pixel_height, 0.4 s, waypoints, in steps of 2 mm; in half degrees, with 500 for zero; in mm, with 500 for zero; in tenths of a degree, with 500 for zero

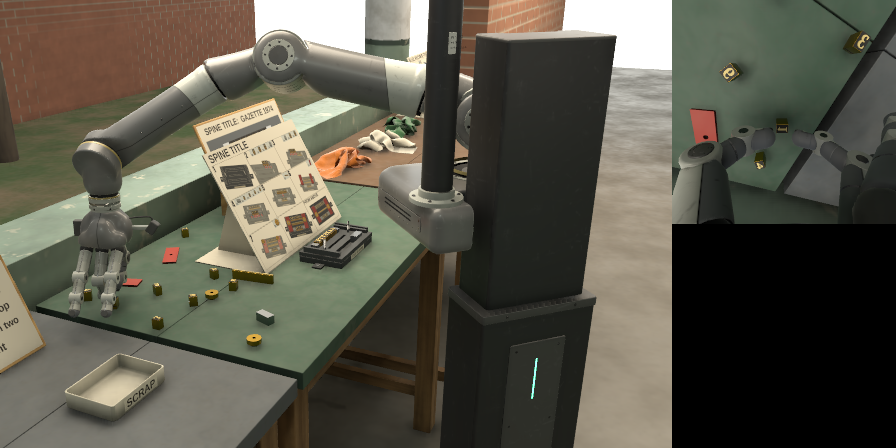R -453 626 1282, -1 100 -7, -3 -7 -100, 20, tips 0 -23 158, 30 125 157, 0 20 161, -30 124 157. Base. Camera 1462, 0 35 94, 100 0 0

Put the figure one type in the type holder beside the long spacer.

R113301407500499500489t500505500i500500501m500495500r500500500 B500500500
